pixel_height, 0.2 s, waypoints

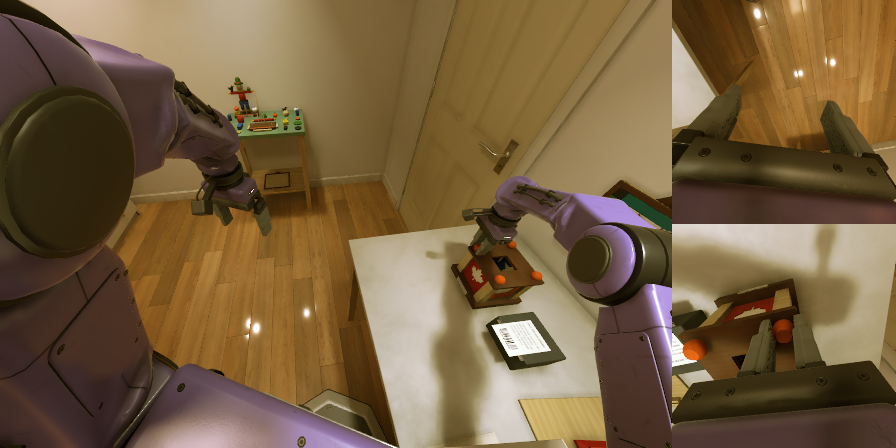R 443 560 416, 0 100 0, -6 0 100, 24. L -210 384 354, 0 100 0, -95 0 30, 94. Base. Camera 713, 0 74 68, 100 0 0

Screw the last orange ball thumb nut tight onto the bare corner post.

R478246153500536500489 L245222329 B500500500
